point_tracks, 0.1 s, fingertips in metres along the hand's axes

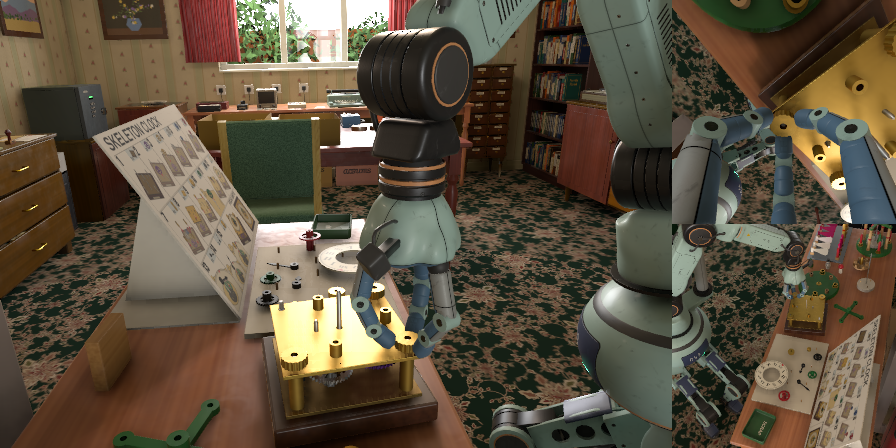R 73 112 482, 3 95 32, -54 -26 80, 22, tips 0 -20 146, 15 11 147, -15 9 146. Base. Camera 360, -2 -94 -33
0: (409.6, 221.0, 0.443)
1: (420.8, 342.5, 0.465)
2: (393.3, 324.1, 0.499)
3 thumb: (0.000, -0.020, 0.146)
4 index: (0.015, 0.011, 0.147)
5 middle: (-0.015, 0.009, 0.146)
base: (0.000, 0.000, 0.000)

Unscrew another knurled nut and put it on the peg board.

0: (411.1, 221.3, 0.442)
1: (418.9, 336.2, 0.476)
2: (396.2, 330.2, 0.487)
3 thumb: (0.000, -0.007, 0.140)
4 index: (0.000, 0.000, 0.137)
5 middle: (0.001, 0.000, 0.137)
